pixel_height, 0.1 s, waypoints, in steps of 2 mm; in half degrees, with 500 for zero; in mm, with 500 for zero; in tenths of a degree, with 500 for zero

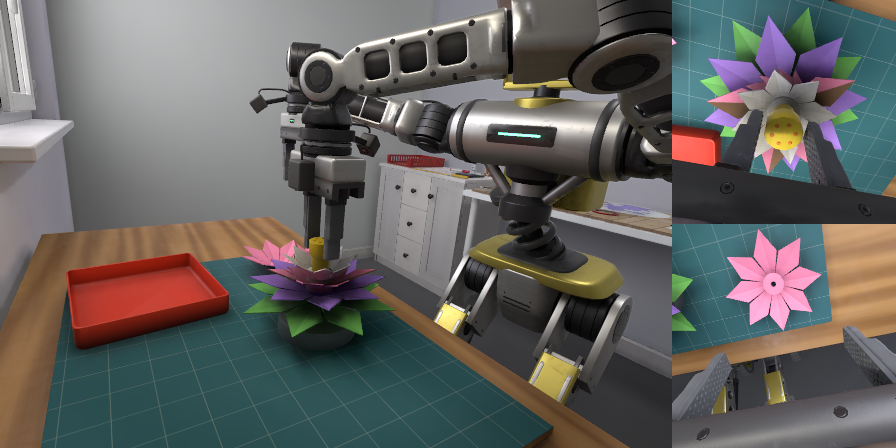R -58 111 714, 0 100 0, -52 0 85, 110. L -9 161 478, 1 100 0, 54 0 -84, 41. Base. Camera 1057, 2 26 96, 100 -7 0

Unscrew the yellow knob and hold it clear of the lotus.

R301178473 L321244448500532500500 B500500500
